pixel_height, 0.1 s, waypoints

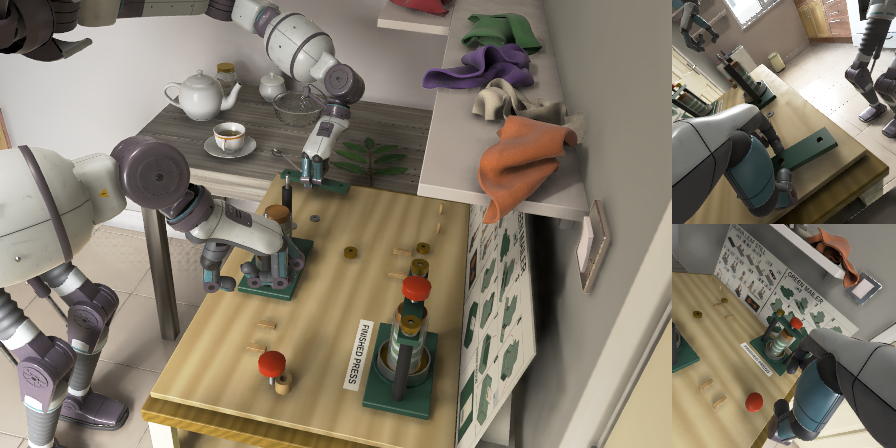R -88 610 673, 2 100 1, 99 -2 13, 29, tips 24 24 134, 25 92 135, 8 54 93. L -4 809 1294, 0 100 -1, 32 1 95, 13, tips 25 -34 133, 27 -80 136, 9 -55 83. Base. Camera 841, 3 58 81, 100 -6 0

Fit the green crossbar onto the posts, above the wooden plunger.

R252289231t500500500i500500501m500500500 L313179047500491500487t502483493i503518491m500500499 B500500500
